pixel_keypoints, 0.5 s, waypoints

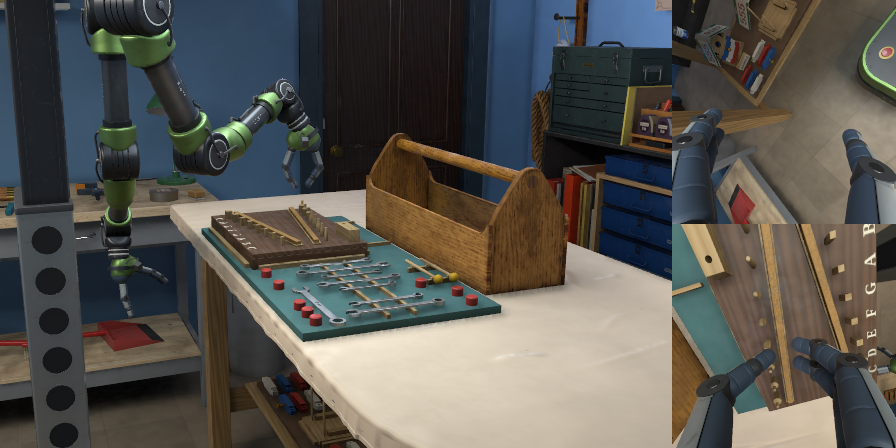R -92 -113 2164, -5 98 20, -98 -1 -19, 18, tips 0 -18 145, 12 17 147, -12 17 147. L -573 219 2441, 50 77 41, -52 64 -57, 126, tips 0 75 145, 12 -74 147, -12 -74 147. Base. Camera 1528, 0 -97 -23

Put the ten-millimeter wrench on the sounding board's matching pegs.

R481379468485448467470443481t500498500i500501500m500501500 L288562500 B500500500
